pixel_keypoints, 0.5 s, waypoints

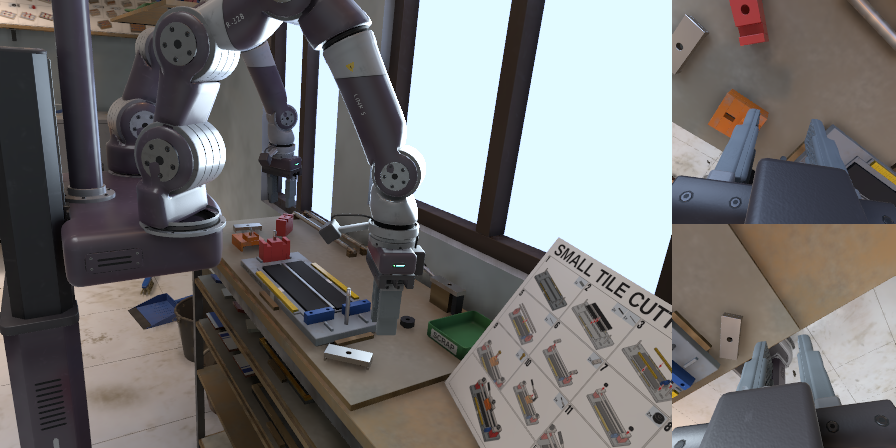R 70 142 733, -6 95 31, 12 31 -94, 28. L -145 -64 1331, -4 93 37, 84 24 -49, 46. Base. Camera 497, 6 -95 -30

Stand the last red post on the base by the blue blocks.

R554528500 L447403576459464586438459571 B500500500
